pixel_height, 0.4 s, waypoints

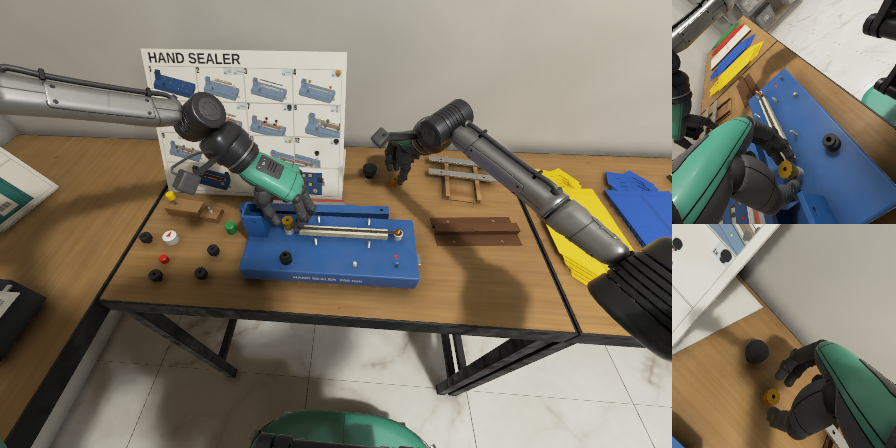R 138 455 507, 0 100 1, -19 -1 98, 33, tips 15 23 124, 24 71 125, 6 71 125, -10 40 66, -21 39 59. L -97 418 335, -1 100 0, -99 -1 14, 26, tips 16 -26 124, 24 -67 126, 6 -67 125, -10 -40 65, -21 -39 59. Base. Head 4 43. Camera 495, -1 79 62, 100 1 0

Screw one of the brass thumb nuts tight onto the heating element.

R396172041500500500501t500500500m500500500r500500500l500500500 L286220079501420499499t499500501i500500500m500501500r500500500l500500500 B500500500
